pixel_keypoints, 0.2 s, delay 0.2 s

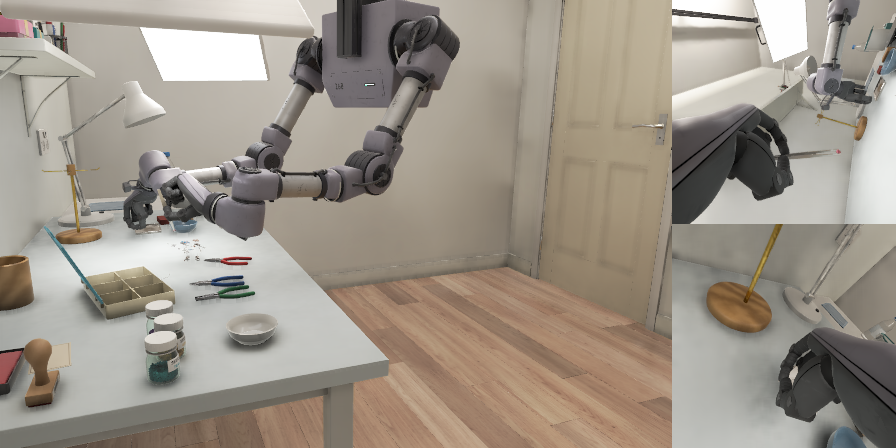R -585 19 1475, -1 97 23, -75 -16 64, 0, tips 16 42 107, 21 49 108, 5 45 65, -12 42 57, -28 40 52. L -375 -36 1087, -93 32 20, 20 87 -46, 0, tips 16 -39 108, 21 -53 109, 5 -44 66, -12 -41 58, -27 -39 53. Base. Camera 1108, 0 -97 -23

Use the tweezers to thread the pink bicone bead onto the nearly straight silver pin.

R296448504300509500299506508t501502499i500498499m500500500r500500500l500500500 L375446500t501497499i500504498m500501500r500500500l500500500 B500500500
